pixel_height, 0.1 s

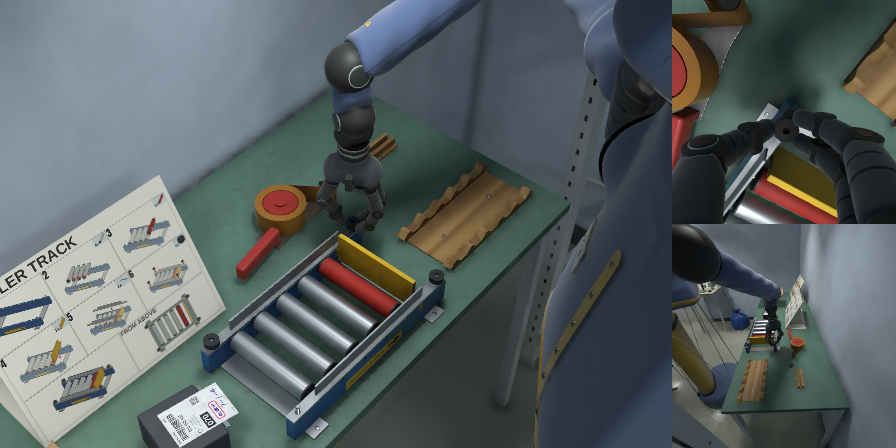R 40 1367 1337, 0 100 0, 98 0 -17, 18, tips 0 -21 176, 15 19 178, -15 20 178. Base. Camera 1460, 0 72 70, 100 -1 0

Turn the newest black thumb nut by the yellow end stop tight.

R351217093501549500485t500514494i500491497m500488496 B500500500
